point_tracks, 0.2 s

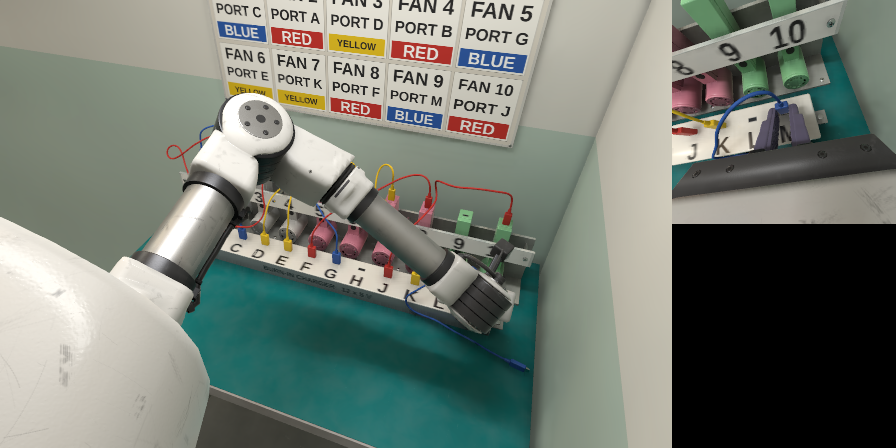R 248 126 811, 26 10 96, 93 24 -28, 16. Base. Camera 691, -1 -76 -65
0: (474.9, 296.7, 0.696)
1: (462.7, 290.3, 0.816)
2: (482.7, 296.0, 0.806)
base: (0.000, 0.000, 0.000)

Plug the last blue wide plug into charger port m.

0: (473.5, 297.9, 0.701)
1: (465.8, 292.6, 0.819)
2: (476.9, 295.8, 0.813)
